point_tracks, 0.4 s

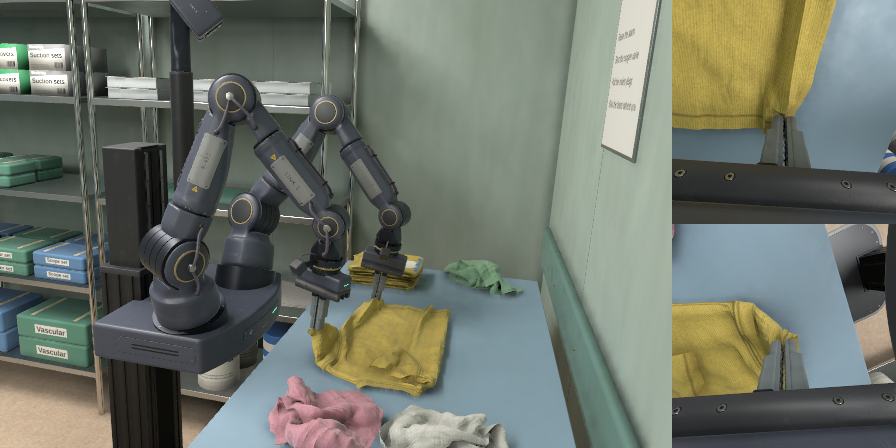R -40 211 1192, -14 96 26, -81 -26 52, 2. L 108 188 1486, -19 94 27, -95 -25 21, 2. Base. Camera 1409, 3 -97 -24
0: (323.9, 269.5, 1.161)
1: (320.5, 324.0, 1.186)
2: (312.1, 320.3, 1.198)
10: (385.2, 251.9, 1.453)
11: (371.6, 292.8, 1.488)
12: (379.5, 295.0, 1.483)
base: (0.000, 0.000, 0.000)

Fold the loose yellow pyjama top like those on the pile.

0: (347.0, 259.8, 1.146)
1: (339.7, 314.8, 1.171)
2: (329.3, 310.6, 1.180)
10: (393.7, 250.7, 1.446)
11: (376.2, 290.1, 1.483)
12: (383.7, 293.0, 1.479)
